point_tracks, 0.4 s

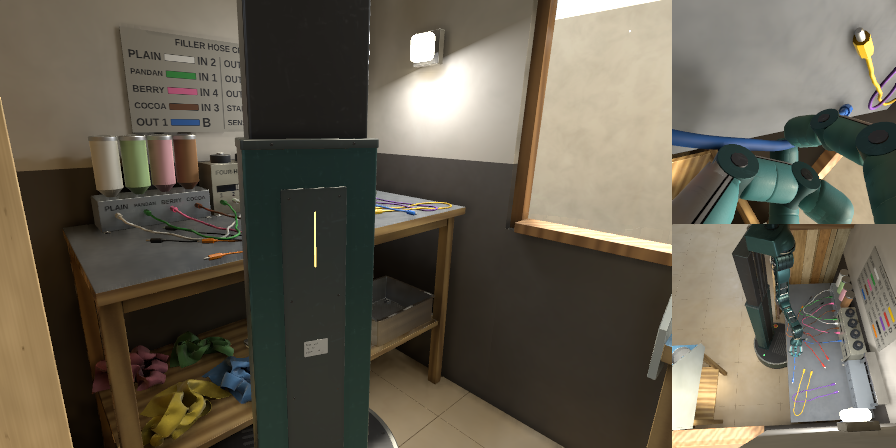R 96 -54 1181, 56 62 55, 61 -76 23, 16, tips 0 29 106, 8 5 147, -9 5 148. Base. Camera 298, 1 -97 -25
0: (344.9, 179.0, 1.115)
1: (362.6, 209.9, 1.177)
2: (369.4, 201.2, 1.185)
3: (0.000, 0.029, 0.106)
4: (0.008, 0.005, 0.147)
5: (-0.009, 0.005, 0.148)
base: (0.000, 0.000, 0.000)

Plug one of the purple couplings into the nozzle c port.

0: (341.1, 190.6, 1.115)
1: (356.7, 222.6, 1.175)
2: (364.3, 214.1, 1.185)
4: (-0.010, -0.005, 0.134)
5: (0.010, -0.006, 0.134)
